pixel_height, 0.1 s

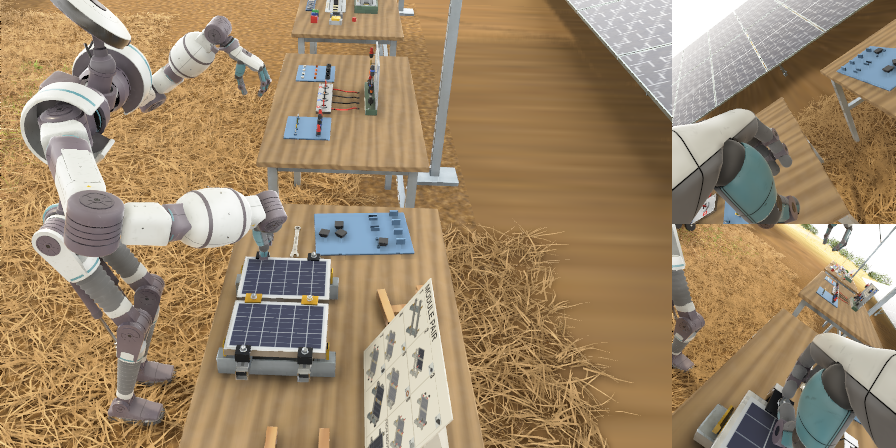R -186 1117 1478, -1 100 -1, -6 1 100, 0, tips 23 43 133, 27 71 135, 9 54 87. L -298 942 2272, 1 100 0, -100 1 3, 40, tips 21 -28 153, 33 -89 155, 9 -88 155. Base. Camera 1232, 1 56 83, 100 -2 0

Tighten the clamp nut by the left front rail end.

R263253114501541499500t502505498i501496498m500500498 L252090290500500500499t500500500i500500500 B500500500
